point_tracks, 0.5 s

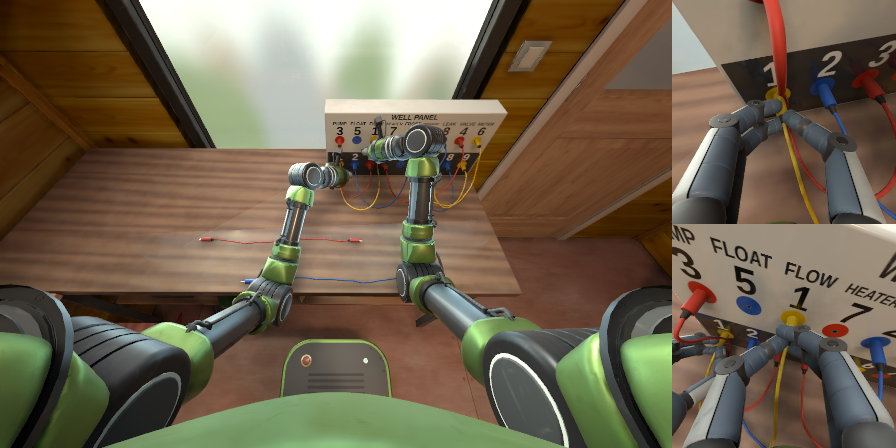R 124 -255 733, -7 -39 92, 93 -35 -8, 0, tips 0 -4 144, 12 0 144, -12 9 147. L 13 -199 823, 13 -39 91, 96 28 -2, 0, tips 0 7 143, 12 -10 146, -12 -6 145. Base. Head 0 56. Camera 639, 0 -56 -83
0: (382.6, 148.2, 0.623)
1: (370.0, 146.2, 0.734)
2: (375.8, 143.9, 0.733)
3: (0.000, -0.004, 0.144)
4: (0.012, 0.000, 0.144)
5: (-0.012, 0.009, 0.147)
10: (334.2, 175.1, 0.713)
11: (341.3, 169.4, 0.822)
12: (336.0, 168.0, 0.823)
13: (0.000, 0.007, 0.143)
14: (0.012, -0.010, 0.146)
15: (-0.012, -0.006, 0.145)
base: (0.000, 0.000, 0.000)
head: (0.001, 0.981)

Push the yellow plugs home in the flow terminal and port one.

0: (382.5, 147.7, 0.626)
1: (369.7, 145.7, 0.736)
2: (375.6, 143.3, 0.735)
3: (0.000, 0.014, 0.134)
4: (0.012, -0.012, 0.138)
5: (-0.012, -0.010, 0.138)
10: (334.5, 175.5, 0.713)
11: (341.8, 169.4, 0.821)
12: (336.5, 167.9, 0.822)
13: (0.000, -0.013, 0.133)
14: (0.012, 0.008, 0.138)
15: (-0.012, 0.009, 0.138)
base: (0.001, 0.000, -0.001)
